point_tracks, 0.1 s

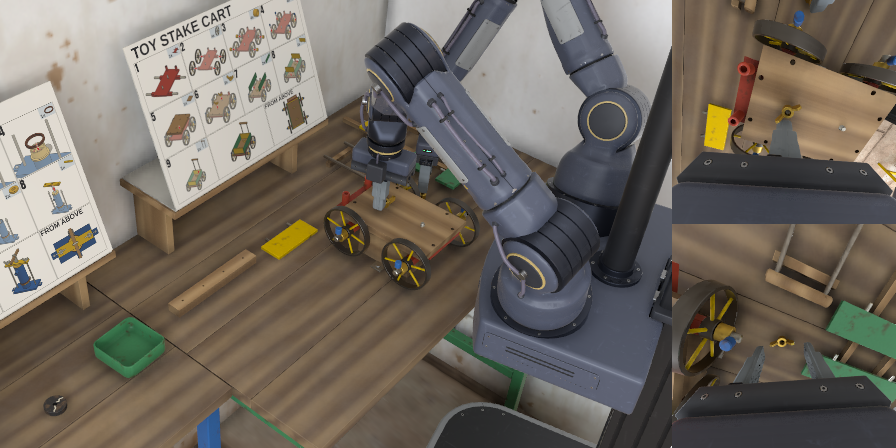R 187 -97 1887, -6 77 64, 21 -61 76, 56. L 83 -42 1718, -5 77 64, 90 31 -30, 0. Base. Camera 1967, 6 -77 -64
0: (431.0, 129.2, 1.811)
1: (421.5, 187.4, 1.859)
2: (426.2, 166.6, 1.916)
10: (383.9, 149.6, 1.641)
11: (383.3, 202.7, 1.715)
12: (373.7, 199.6, 1.721)
base: (0.000, 0.000, 0.000)

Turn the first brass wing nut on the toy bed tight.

0: (430.7, 129.2, 1.811)
1: (421.2, 187.4, 1.859)
2: (426.0, 166.7, 1.917)
10: (378.0, 141.9, 1.661)
11: (377.5, 194.7, 1.734)
12: (368.0, 191.6, 1.740)
